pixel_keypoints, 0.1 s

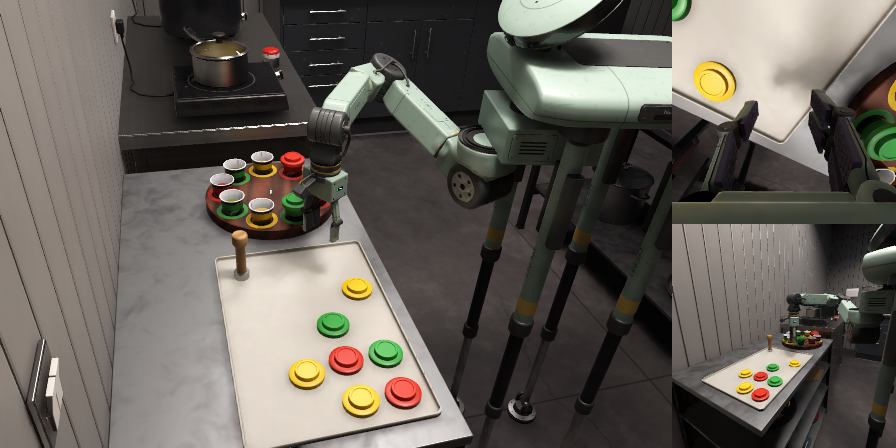R -29 8 1294, -5 82 57, -73 -42 53, 57. Base. Camera 1657, 5 -82 -57

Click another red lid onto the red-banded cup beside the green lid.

R498457471509539472483516473 B500500500
